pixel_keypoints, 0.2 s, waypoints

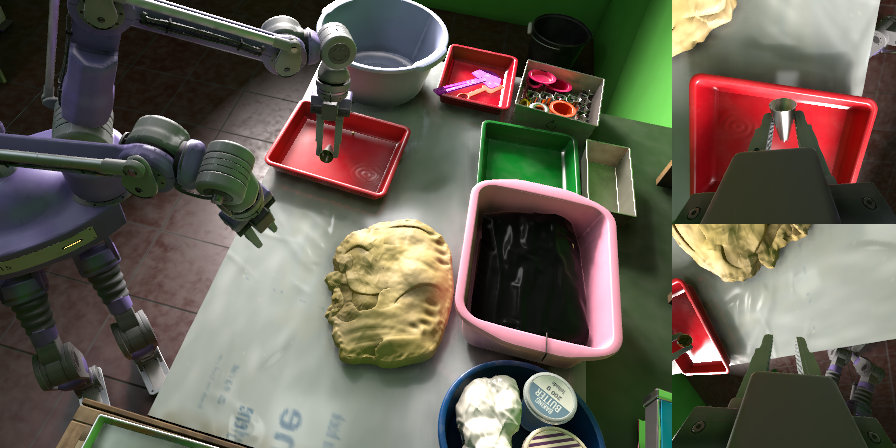R -127 17 999, 11 37 92, -66 72 -21, 27. L -18 -160 1234, -7 75 66, -99 -12 3, 25. Camera 965, 5 -61 -79

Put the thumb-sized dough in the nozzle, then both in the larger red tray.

R411473500 L501310517490375525506378525
